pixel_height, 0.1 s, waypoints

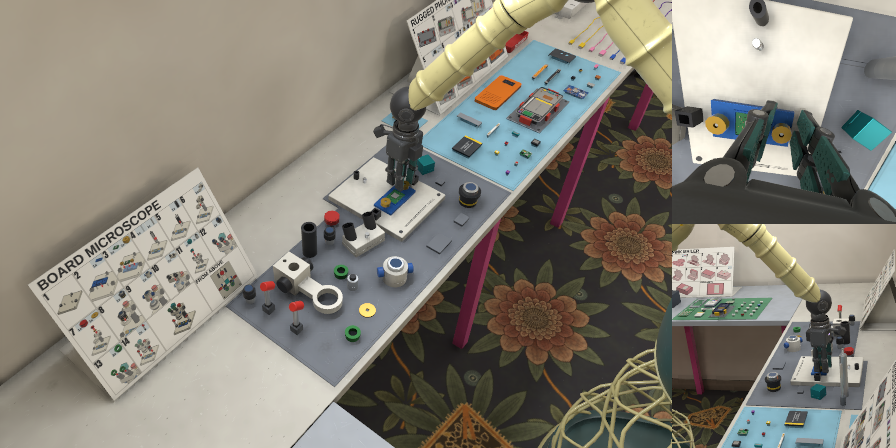R 171 1148 1247, 0 100 -1, 73 1 68, 30. Camera 1204, 0 73 68, 100 0 0

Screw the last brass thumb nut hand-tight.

R400177055500472500505
